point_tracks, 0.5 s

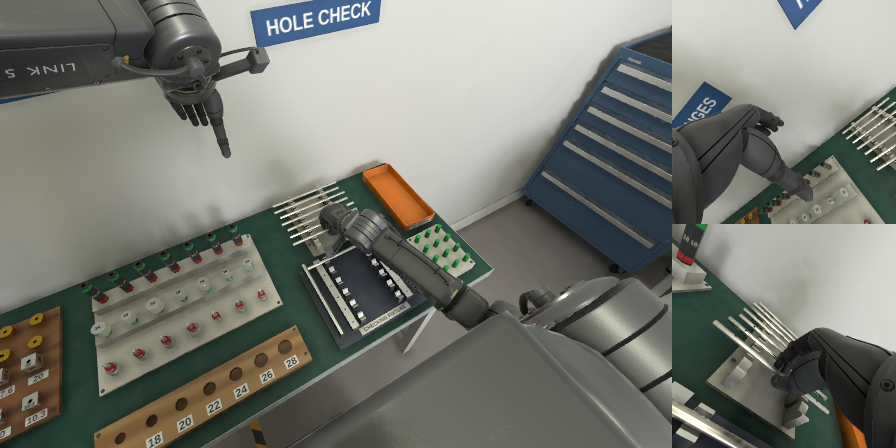R -19 12 771, -14 41 90, -47 -83 30, 6, tips 13 30 104, 20 50 105, 6 48 106, -8 34 55, -18 33 49. L -188 -142 467, 0 62 78, 48 69 -54, 81, tips 13 10 103, 18 -89 104, 3 -90 105, -11 -90 102, -24 -88 86. Base. Head -29 52. Camera 1477, 0 -62 -79
0: (333.9, 206.3, 0.663)
1: (330.1, 231.8, 0.767)
2: (325.4, 223.4, 0.775)
3: (0.013, 0.030, 0.104)
4: (0.020, 0.050, 0.105)
5: (0.006, 0.048, 0.106)
6: (-0.008, 0.034, 0.055)
7: (-0.018, 0.033, 0.049)
10: (186.1, 50.9, 0.373)
11: (224.8, 150.5, 0.440)
12: (208.2, 117.0, 0.495)
13: (0.013, 0.010, 0.103)
14: (0.018, -0.089, 0.104)
15: (0.003, -0.090, 0.105)
16: (-0.011, -0.090, 0.102)
17: (-0.024, -0.088, 0.086)
base: (0.000, 0.000, 0.000)
head: (-0.499, 0.901)

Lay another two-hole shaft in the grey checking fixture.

0: (333.9, 206.4, 0.663)
1: (329.5, 230.8, 0.768)
2: (326.0, 224.4, 0.774)
3: (0.013, 0.035, 0.104)
4: (0.020, 0.046, 0.105)
5: (0.005, 0.046, 0.105)
10: (186.1, 50.9, 0.373)
11: (224.8, 150.5, 0.440)
12: (208.2, 117.1, 0.495)
